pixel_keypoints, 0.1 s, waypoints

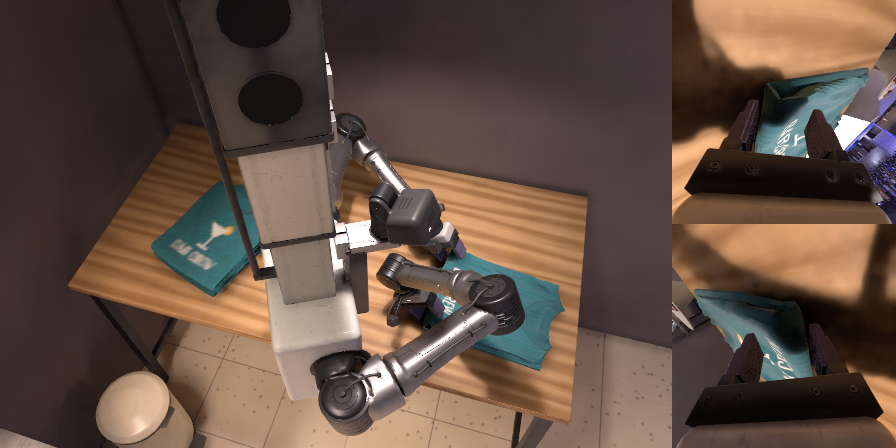R 253 236 1571, 60 65 47, -69 13 71, 58. L 335 84 1680, 60 65 46, 69 -13 -71, 58. Base. Camera 1450, -6 -61 -79

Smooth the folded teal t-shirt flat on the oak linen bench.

R575586487602628504576622496 L598498488623540503598538497 B500500500
